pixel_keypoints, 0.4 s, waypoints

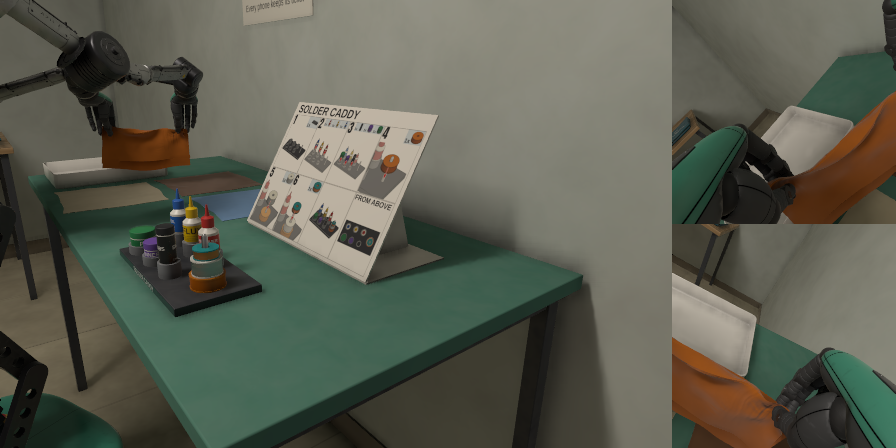R -475 -284 1441, -15 87 46, -36 -48 80, 0, tips 16 46 121, 16 60 126, 4 56 125, -12 52 122, -27 54 110. L -653 -266 1384, 2 87 49, 17 48 -86, 0, tips 15 -44 121, 19 -57 125, 4 -57 125, -13 -51 121, -28 -54 109. Base. Camera 334, 0 -95 -30

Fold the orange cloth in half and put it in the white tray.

R342299500t503522488i504479492m501493496r500501500l500501500 L264299500274363500276360500t504476487i501518492m501508496r500500500l500500500 B507509512
